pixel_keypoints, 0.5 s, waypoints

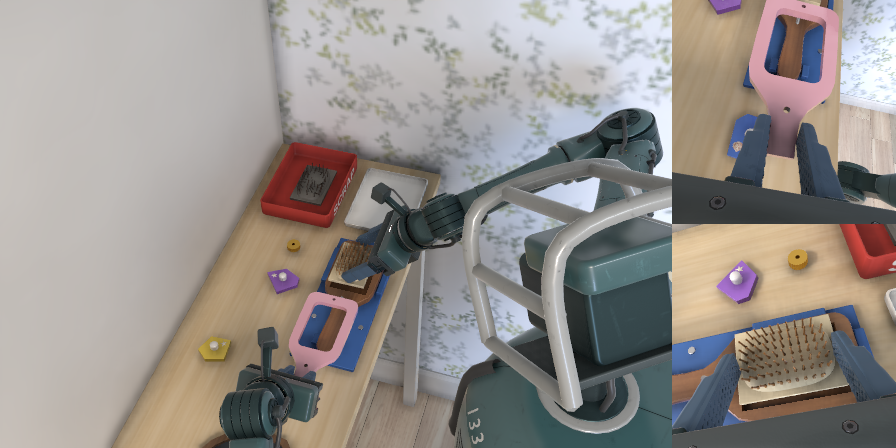R 38 59 1467, -64 33 69, 32 -70 64, 77. L -55 230 1272, 26 -6 96, 95 21 -24, 23. Base. Camera 1170, -4 -68 -73

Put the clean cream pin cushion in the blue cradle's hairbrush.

R572520504515582505531525502 L436756500469728502456723497
